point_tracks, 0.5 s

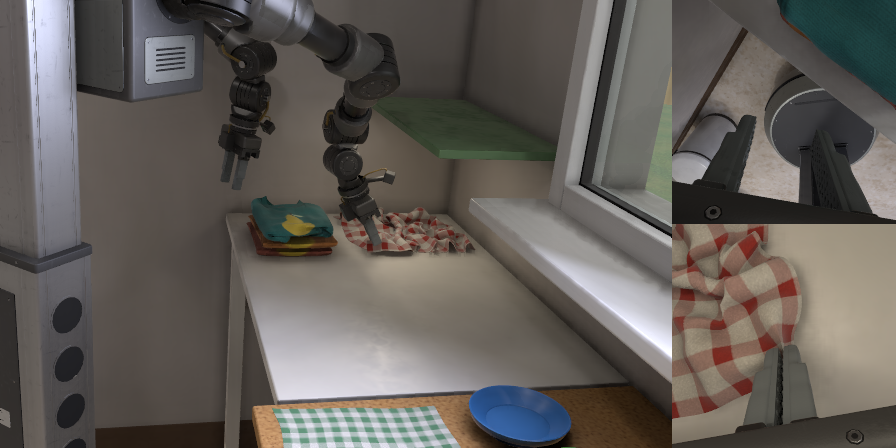R 90 35 1799, 36 83 43, 30 33 -89, 2. L -243 -100 1802, -24 93 27, 58 37 -73, 44. Base. Camera 1386, 8 -94 -32
0: (355.7, 194.3, 1.747)
1: (372.3, 236.3, 1.809)
2: (375.6, 239.6, 1.789)
10: (241.2, 130.1, 1.769)
11: (237.1, 184.4, 1.779)
12: (223.7, 175.4, 1.825)
base: (0.000, 0.000, 0.000)

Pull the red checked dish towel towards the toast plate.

0: (358.6, 205.0, 1.668)
1: (373.3, 246.9, 1.737)
2: (378.0, 250.2, 1.720)
10: (241.5, 130.4, 1.769)
11: (237.4, 184.7, 1.779)
12: (224.0, 175.7, 1.825)
base: (0.000, 0.000, -0.001)
